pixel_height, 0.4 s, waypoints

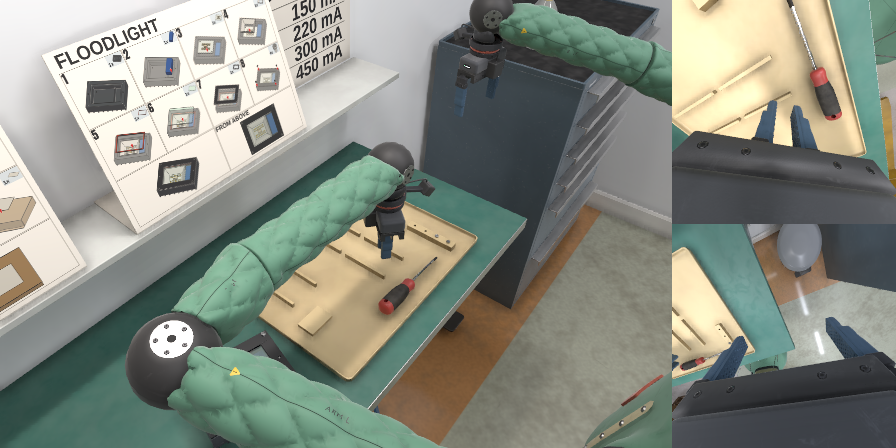R 315 628 1099, 0 100 0, 75 0 67, 110. L 87 776 768, 0 100 -1, 15 -1 -99, 21. Camera 863, -1 68 74, 100 2 0

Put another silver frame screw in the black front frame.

R474101235500500500500 L423225079501419500500
